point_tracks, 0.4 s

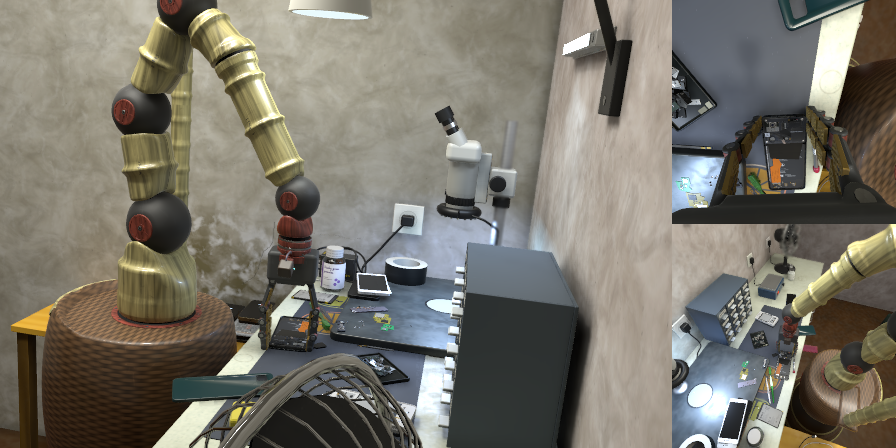R -92 222 1268, -8 97 22, -99 -9 6, 72. Camera 519, 8 -97 -22
0: (291.2, 278.7, 1.241)
1: (310.7, 340.4, 1.265)
2: (263.8, 335.5, 1.270)

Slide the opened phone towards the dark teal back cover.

0: (287.1, 281.9, 1.214)
1: (306.1, 344.8, 1.238)
2: (260.1, 339.9, 1.243)
